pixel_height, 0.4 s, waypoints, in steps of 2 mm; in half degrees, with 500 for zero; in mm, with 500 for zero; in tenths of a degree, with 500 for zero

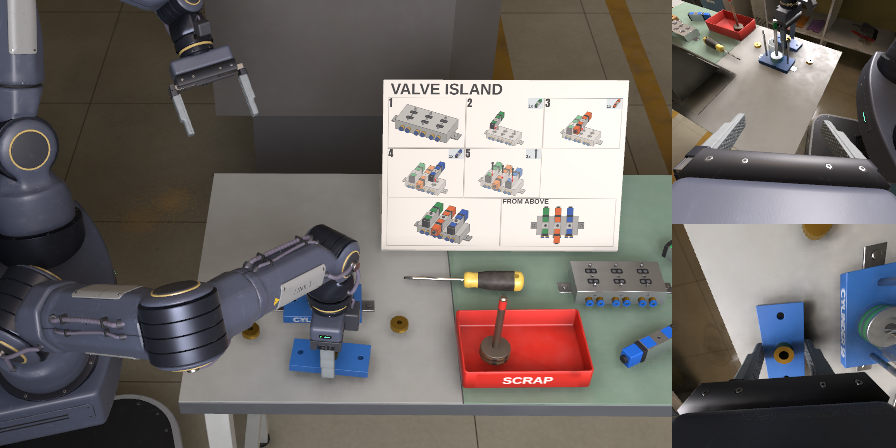R -13 1215 1010, 0 100 0, 12 0 99, 56. L -208 1058 1420, 35 65 -67, -91 6 -41, 110. Base. Camera 2037, 0 68 73, 100 0 0

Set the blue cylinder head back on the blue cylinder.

R329338429500499499490 L221118489500500500500 B500500500
